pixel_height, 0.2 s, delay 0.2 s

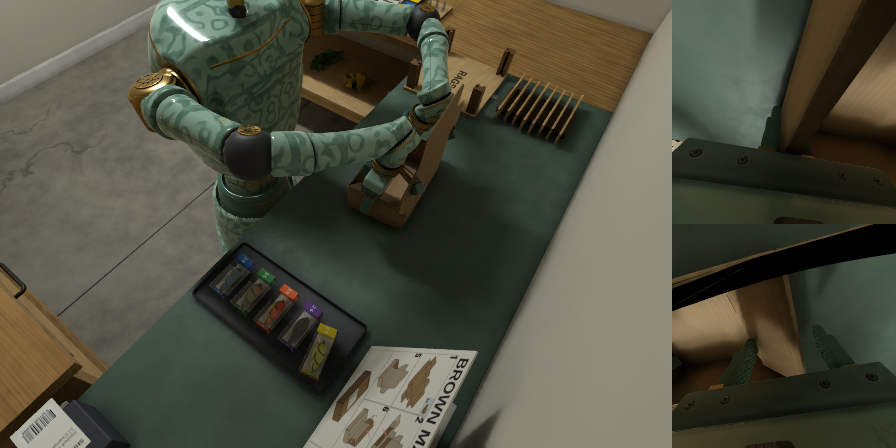R 92 756 597, -14 99 8, -51 0 -86, 73. L 180 796 801, -27 95 16, -51 -1 -86, 9. Base. Camera 817, 0 82 57, 100 0 0

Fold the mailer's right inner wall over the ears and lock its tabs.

R362204030511500518499 L397150010504500508491 B500500500
